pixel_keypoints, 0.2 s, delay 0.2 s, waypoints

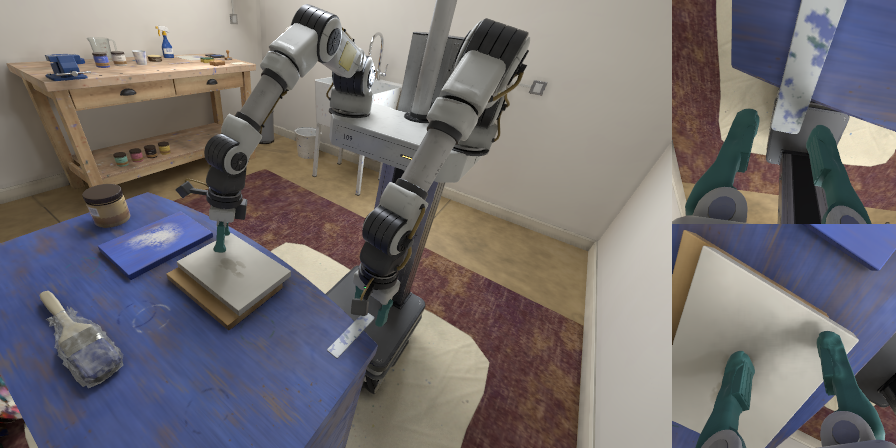R -252 31 686, -23 84 49, -16 -53 84, 50. L 66 168 603, -8 81 57, -75 -43 50, 38. Camera 1357, 9 -81 -57

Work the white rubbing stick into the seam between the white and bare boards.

R389447499384533499389506499 L542568517521624511542646517
